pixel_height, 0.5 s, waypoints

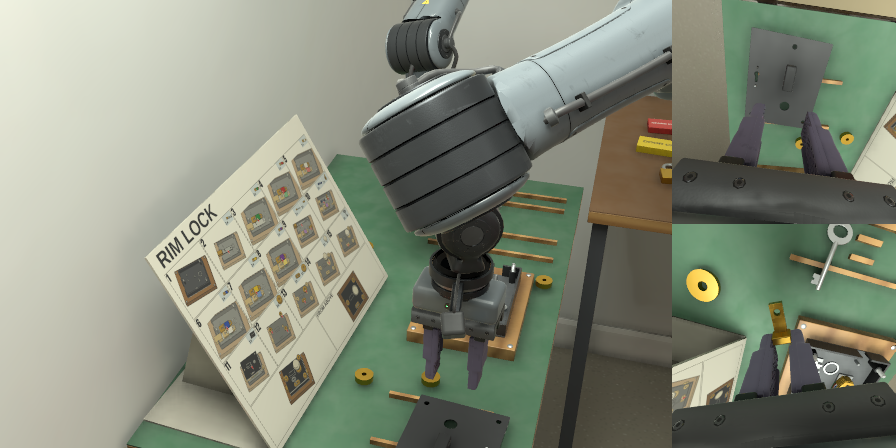R 130 735 1220, 0 100 0, 99 0 11, 17. L 127 694 813, 0 100 0, -93 0 38, 40. Base. Camera 826, -1 52 86, 100 2 0

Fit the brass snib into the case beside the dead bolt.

R454224091500381499483 L453368132 B500500500
